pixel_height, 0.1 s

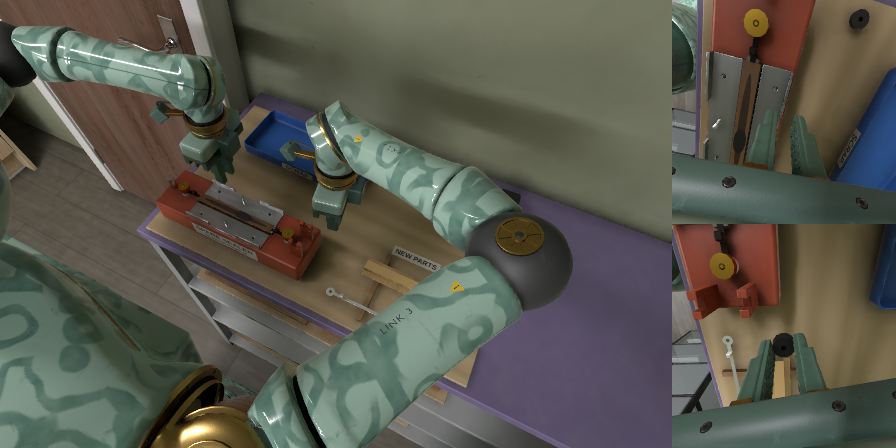R 7 616 398, 0 100 0, 27 0 96, 20. L -207 612 497, -1 100 0, 43 1 90, 15. Base. Camera 739, 1 85 53, 100 -1 0

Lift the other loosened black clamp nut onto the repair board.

R343225095500514499480 L225176116500502500500 B500500500
